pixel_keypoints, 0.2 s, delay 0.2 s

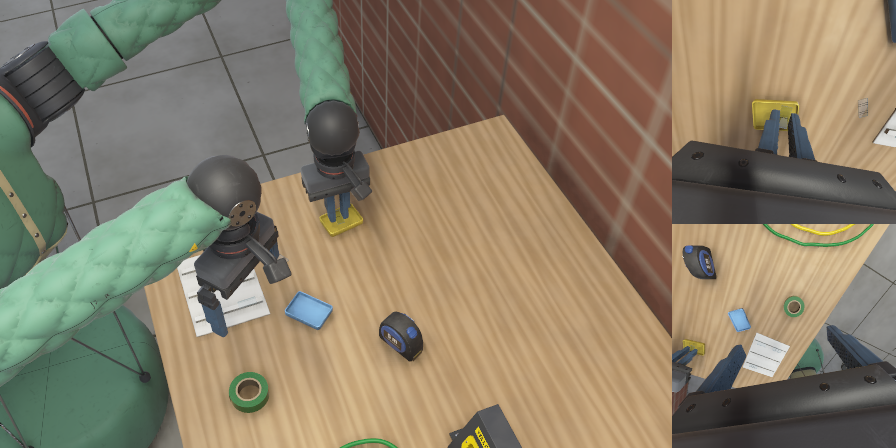R -124 98 1075, 4 64 76, -53 66 -53, 110. L 3 -21 1428, 4 65 76, -94 27 -18, 13. Camera 1126, -4 -64 -76

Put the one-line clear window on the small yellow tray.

R398524500436556500381657500 L502407513497478512510471513
